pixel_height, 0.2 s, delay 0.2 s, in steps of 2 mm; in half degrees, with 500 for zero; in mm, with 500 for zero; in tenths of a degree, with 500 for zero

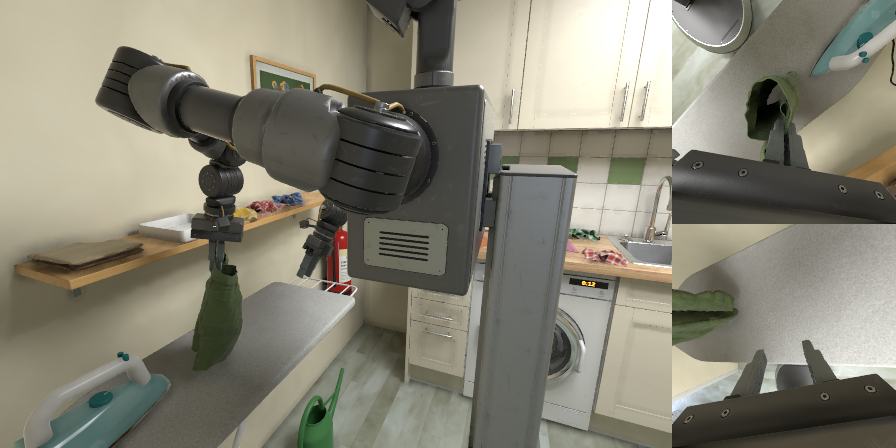R -99 400 1034, -44 88 -17, 31 32 90, 51. L -289 289 801, -16 99 5, -97 -15 -16, 4. Base. Camera 1451, 0 23 97, 100 1 0

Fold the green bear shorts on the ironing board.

R304272526500500500500 L209256590504482495496 B500500500
